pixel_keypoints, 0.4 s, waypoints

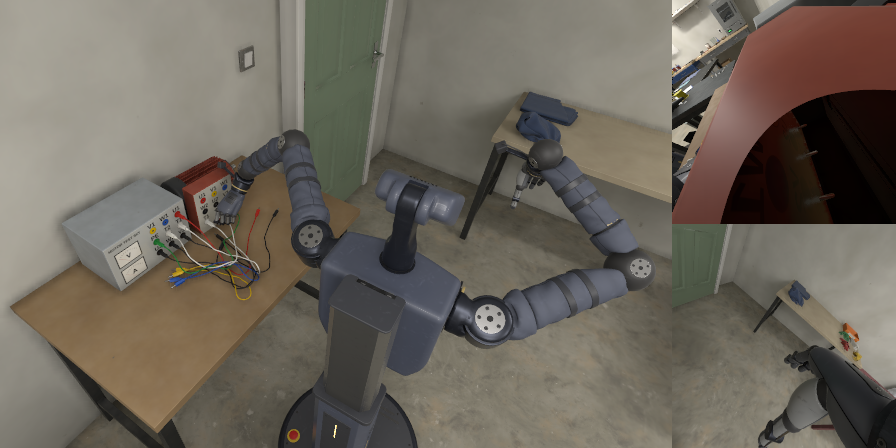R 520 -87 1188, -7 73 68, 49 -57 66, 96, tips 15 -12 123, 21 106 124, 4 106 125, -13 107 122, -28 104 102. L -413 -11 1549, -21 66 72, 46 -58 67, 7, tips 18 -32 106, 18 -63 108, 7 -44 74, -10 -40 66, -22 -39 59. Base. Camera 1107, 7 -73 -68

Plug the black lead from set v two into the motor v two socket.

R696401501t500500500 L390457491393487494387496489t500501500i499501500m500500500r500499499l500500500 B500500500
